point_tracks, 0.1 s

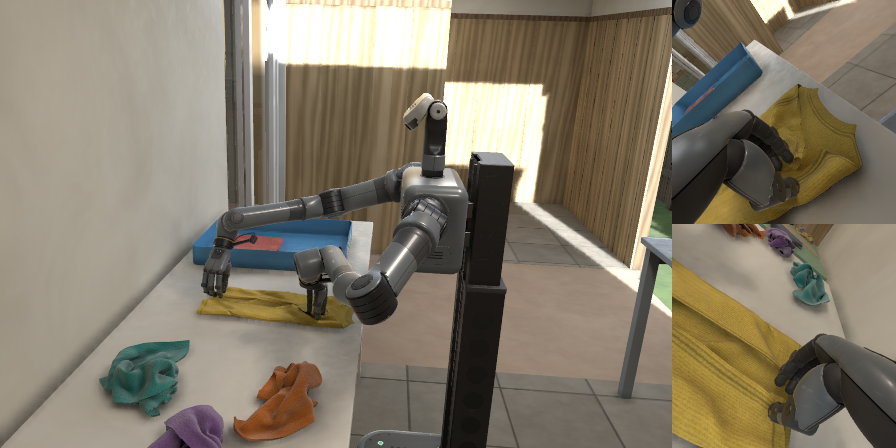R -368 214 1867, -3 96 29, -28 27 -92, 20, tips 17 28 124, 25 65 124, 6 65 124, -14 65 121. L -51 262 1728, -3 96 29, -12 29 -95, 19, tips 17 -29 123, 25 -65 125, 6 -65 124, -14 -65 121. Base. Camera 1605, 3 -95 -30
0: (218.8, 254.8, 1.832)
1: (222.5, 287.7, 1.886)
2: (216.8, 292.5, 1.849)
3: (0.017, 0.028, 0.124)
4: (0.025, 0.065, 0.124)
5: (0.006, 0.065, 0.124)
6: (-0.014, 0.065, 0.121)
10: (318.5, 273.9, 1.693)
11: (316.8, 314.6, 1.710)
12: (318.8, 308.9, 1.747)
13: (0.017, -0.029, 0.123)
14: (0.025, -0.065, 0.125)
15: (0.006, -0.065, 0.124)
16: (-0.014, -0.065, 0.121)
base: (0.000, 0.000, 0.000)

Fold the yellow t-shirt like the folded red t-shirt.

0: (218.0, 255.8, 1.824)
1: (222.0, 288.7, 1.879)
2: (215.6, 294.0, 1.838)
3: (0.017, 0.026, 0.124)
4: (0.025, 0.067, 0.124)
5: (0.006, 0.067, 0.124)
6: (-0.014, 0.067, 0.121)
10: (318.2, 275.0, 1.685)
11: (316.3, 316.3, 1.700)
12: (318.6, 309.8, 1.742)
13: (0.017, -0.026, 0.123)
14: (0.025, -0.067, 0.125)
15: (0.006, -0.067, 0.124)
16: (-0.014, -0.067, 0.121)
